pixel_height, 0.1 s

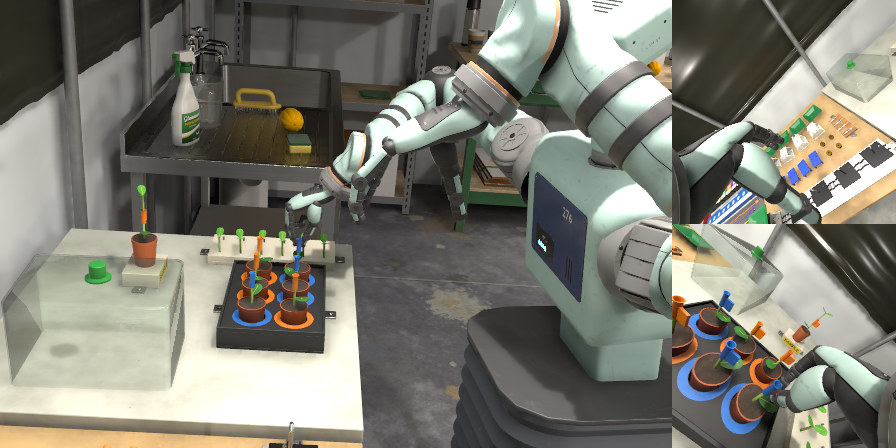R -29 593 1283, -5 100 -6, -100 -5 5, 0, tips 13 34 105, 14 45 105, 5 37 56. L 89 270 669, 0 100 0, 99 0 13, 81, tips 13 10 103, 18 -89 104, 3 -90 105. Base. Camera 704, 3 40 92, 100 -7 0

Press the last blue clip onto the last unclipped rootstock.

R298241108t502514495i502487494m500500498 L409210434 B500500500
